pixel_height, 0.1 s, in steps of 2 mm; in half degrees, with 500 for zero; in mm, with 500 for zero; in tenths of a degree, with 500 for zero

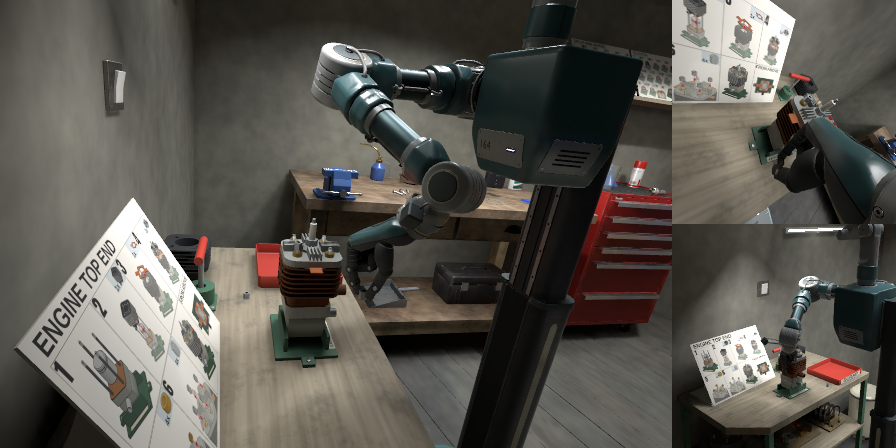R 81 289 570, -1 100 1, -84 -1 54, 2, tips 17 34 124, 16 57 126, 7 45 62, -10 43 56, -22 42 51. Base. Camera 1265, 4 30 95, 99 -12 0

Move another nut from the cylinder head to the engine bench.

R356320464500473499499t502514496i503485494r500500500l501500500 B500500500
